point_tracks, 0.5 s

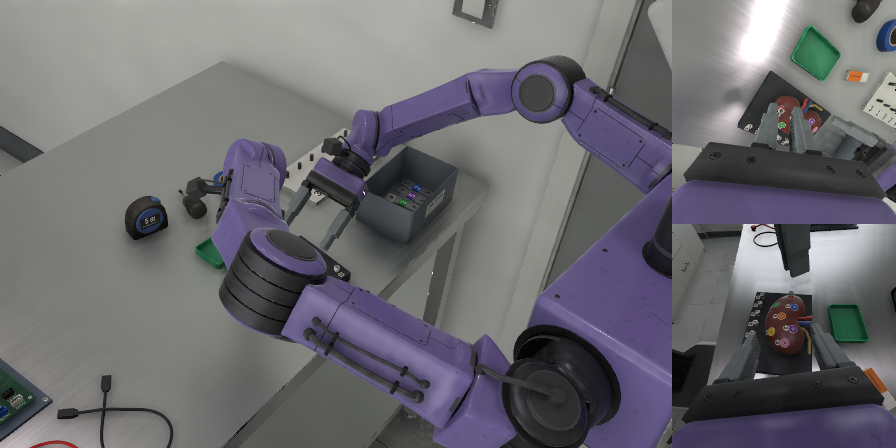R -50 12 1380, -55 83 -15, -82 -49 29, 72. L -136 37 1295, -10 55 83, 36 -76 55, 20. Camera 981, 8 -76 -64
0: (343.9, 173.0, 1.397)
1: (327.9, 243.0, 1.366)
2: (284.7, 216.8, 1.393)
10: (252.4, 203.9, 1.196)
11: (256.2, 236.5, 1.306)
12: (246.0, 255.6, 1.284)

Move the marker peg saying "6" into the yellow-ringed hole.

0: (337.7, 190.2, 1.411)
1: (321.7, 259.8, 1.378)
2: (279.1, 233.7, 1.406)
10: (253.3, 214.2, 1.214)
11: (257.0, 245.5, 1.324)
12: (246.9, 264.5, 1.303)
